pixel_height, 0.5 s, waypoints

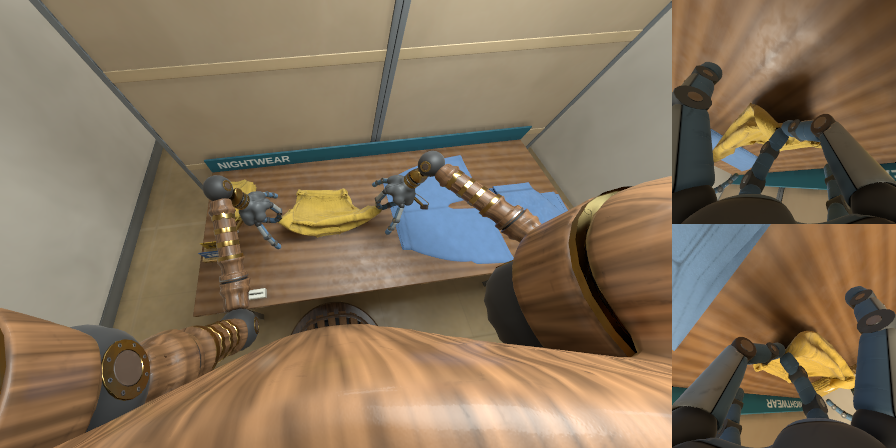R 193 821 495, -41 91 -3, -90 -41 -17, 0, tips 0 -11 176, 115 0 177, 0 6 173, -116 0 177. L -248 819 432, 40 91 10, -90 41 -13, 0, tips 0 9 175, 116 0 177, 1 -4 171, -116 0 177. Base. Camera 970, 0 89 45, 100 0 0

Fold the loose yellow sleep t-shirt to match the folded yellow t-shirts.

R381195194503500503500t500521485i501500500m500474479r500500500 L271208197505500497500t500481486i500500500m500522483r500500500 B500500500
